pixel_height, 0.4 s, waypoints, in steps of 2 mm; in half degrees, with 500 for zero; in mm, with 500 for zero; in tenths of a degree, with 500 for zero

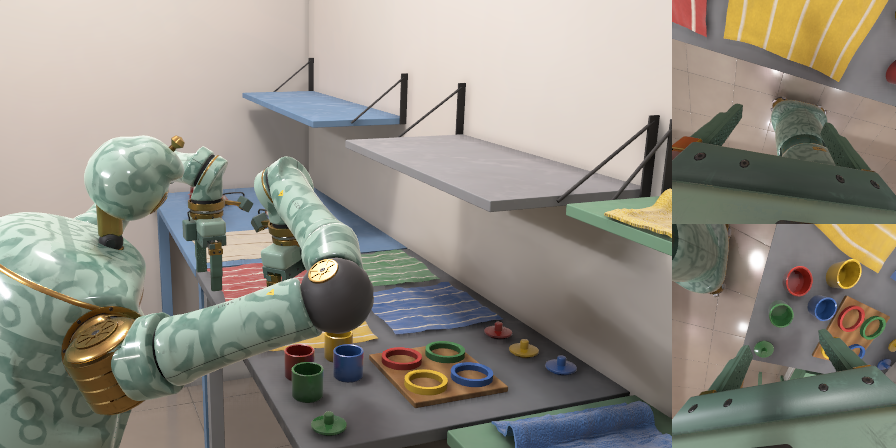R -49 459 1177, 14 99 10, 57 -16 81, 93. L -246 494 1434, 0 100 0, 39 0 -92, 110. Base. Camera 1408, 0 26 97, 100 -1 0

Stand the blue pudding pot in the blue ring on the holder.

R314313464515548501494 L208274457
